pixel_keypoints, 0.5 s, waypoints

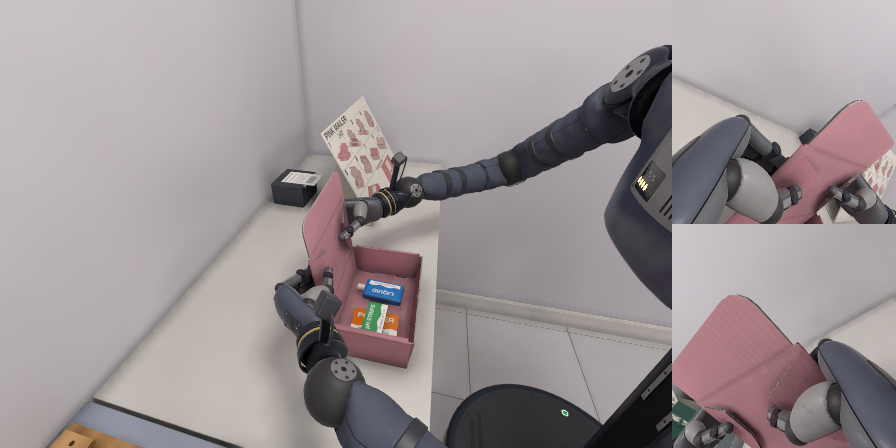R -2 21 650, -37 64 -67, -92 -18 34, 3, tips 16 30 124, 18 48 125, 4 49 123, -12 56 120, -27 52 110. L -34 81 563, 34 -43 84, 94 15 -30, 2, tips 16 -27 123, 21 -45 124, 4 -44 124, -12 -47 121, -27 -49 109. Base. Camera 543, -4 -83 -56

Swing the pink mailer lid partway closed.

R513451532521506522483499537t499470499i502531500m500528502r500522502l500529500 L447636501483570503475566500t500475491i497516492m502508494r500500500l500500500 B500500500
